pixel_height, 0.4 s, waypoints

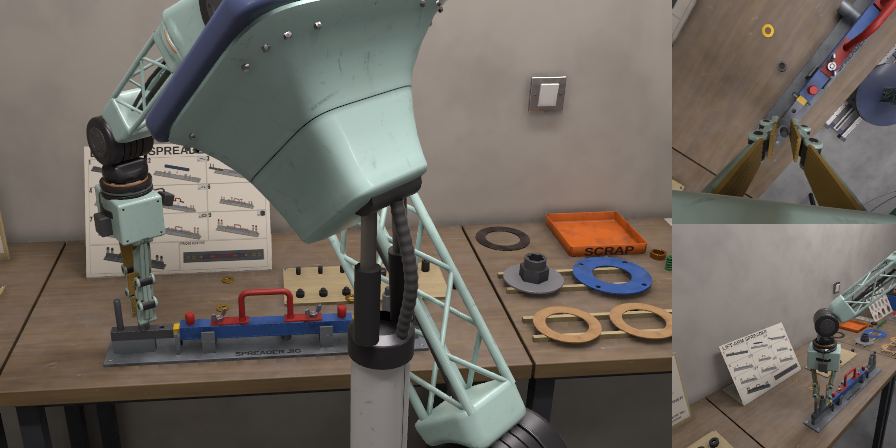R -368 774 1288, 0 100 0, 57 0 -82, 23. Base. Camera 869, 0 42 91, 100 0 0

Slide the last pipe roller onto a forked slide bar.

R141302103500500500510 B500500500
